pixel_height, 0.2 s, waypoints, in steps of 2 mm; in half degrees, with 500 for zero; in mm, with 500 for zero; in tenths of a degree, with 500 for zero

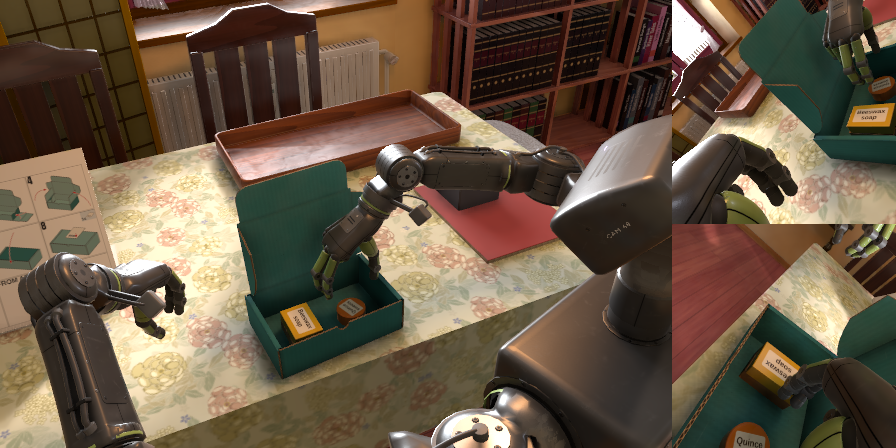R -6 704 804, 0 100 1, -91 1 -42, 76, tips 15 1 125, 24 93 126, 7 92 126, -10 41 64, -22 39 58. L -279 617 636, 6 99 16, -30 17 -94, 28, tips 15 -26 124, 24 -69 125, 6 -68 125, -10 -40 66, -21 -39 59. Base. Camera 1544, -3 58 81, 100 5 0

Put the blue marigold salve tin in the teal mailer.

R367261436499500500503t500498500i500501500m500502500r500500501l501500501 L165318464500499500501t500499499i500500501m500500500r500500500l500500500 B500500500
